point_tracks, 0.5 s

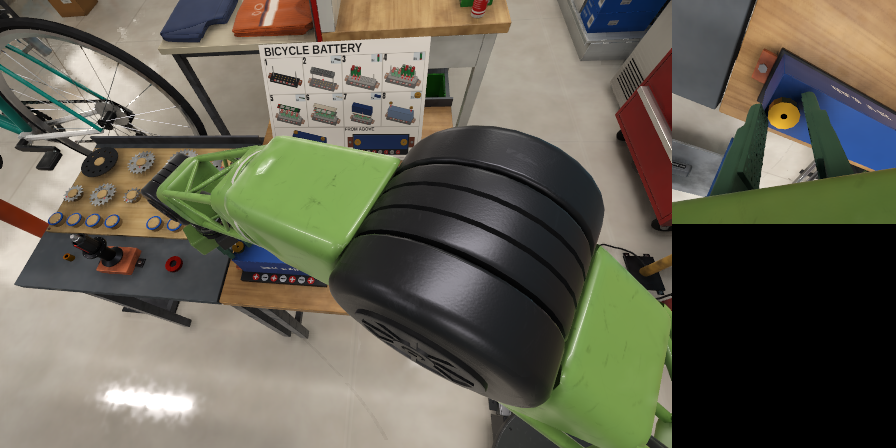R -220 58 725, 12 47 87, 80 -57 19, 34. Camera 727, -12 -47 -88
0: (215.5, 223.8, 0.620)
1: (229.1, 255.1, 0.720)
2: (249.3, 241.3, 0.730)

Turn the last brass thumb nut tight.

0: (215.6, 223.7, 0.621)
1: (232.9, 252.5, 0.722)
2: (245.7, 243.8, 0.729)
